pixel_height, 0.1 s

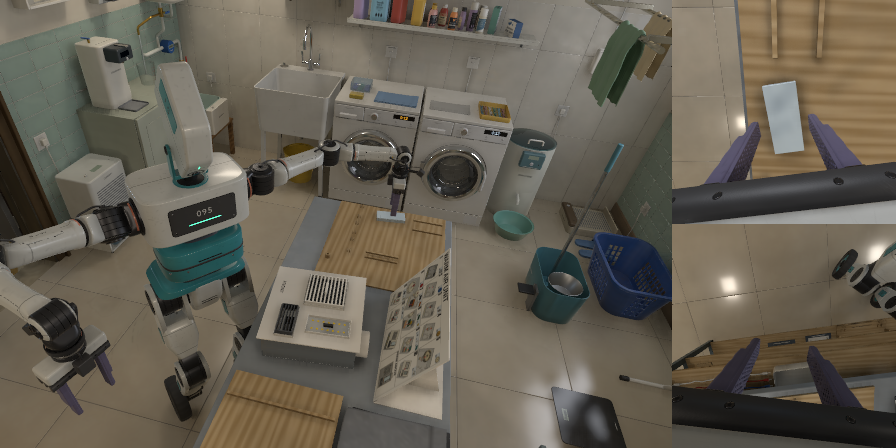R -489 917 508, 0 100 0, 49 0 87, 71. L 320 1038 1473, 0 100 1, -8 1 -100, 72. Base. Camera 1105, 4 61 79, 100 -7 0

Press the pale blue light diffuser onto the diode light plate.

R093393188 L392207067 B500500500
